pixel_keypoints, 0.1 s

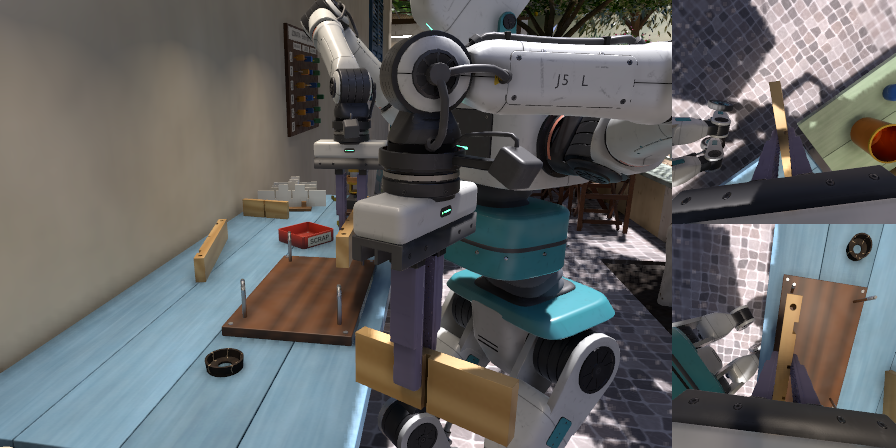R 30 12 943, 1 97 26, -98 -4 18, 22. L 73 132 465, 1 96 26, -63 21 -75, 15. Base. Camera 403, -1 -96 -26

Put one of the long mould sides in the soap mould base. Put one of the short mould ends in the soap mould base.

R513412471518511474507509470 L581527500571719512583705488 B500500500
